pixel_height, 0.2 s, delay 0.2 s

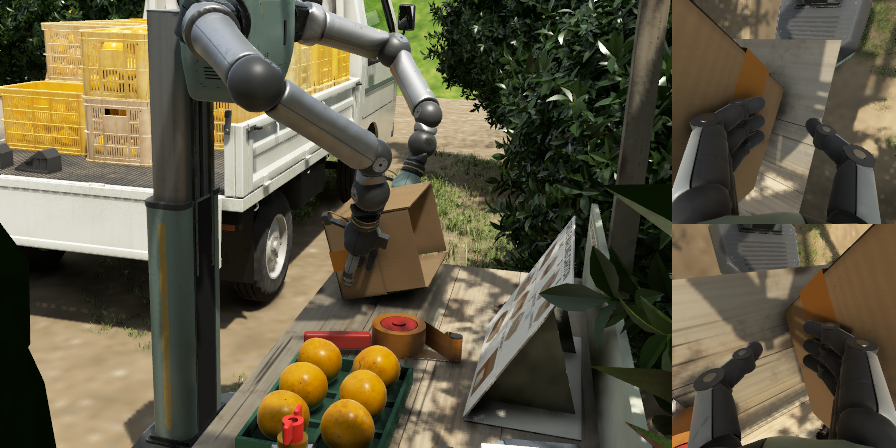R 58 583 1634, -9 88 46, 36 -41 84, 47, tips 0 -35 145, 23 30 146, 0 30 146, -23 30 146. L 164 582 1987, -33 88 -34, 16 40 90, 47, tips 0 35 145, 23 -30 146, 0 -30 147, -23 -31 146. Base. Camera 683, 1 28 96, 100 -3 0

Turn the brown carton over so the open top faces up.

R358267107487501453506t500500500i500505501m500506501r500506501 L395224107486502454506t500500500i500494500m500494500r500495501 B500500500
